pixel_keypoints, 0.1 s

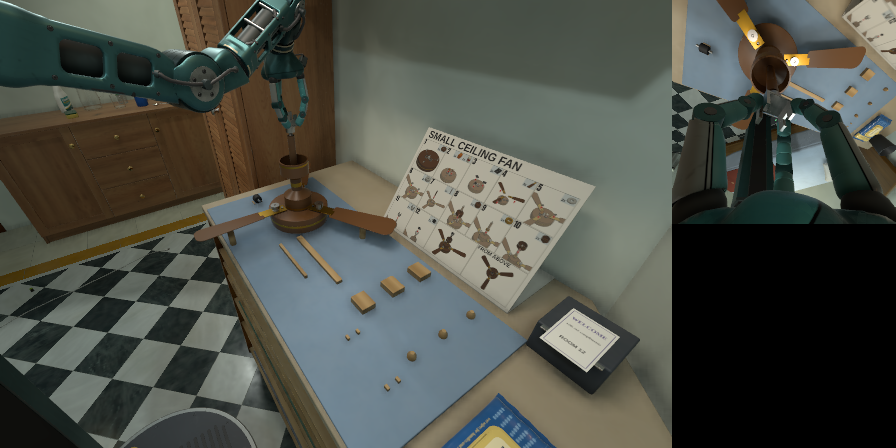R -113 -263 794, 11 87 48, 53 36 -77, 31, tips 0 -36 153, 15 9 158, -15 9 157. Base. Camera 566, -2 -81 -58

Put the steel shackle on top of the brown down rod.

R445264501451342494458344508t500522492i490494496m510494496 B500500500
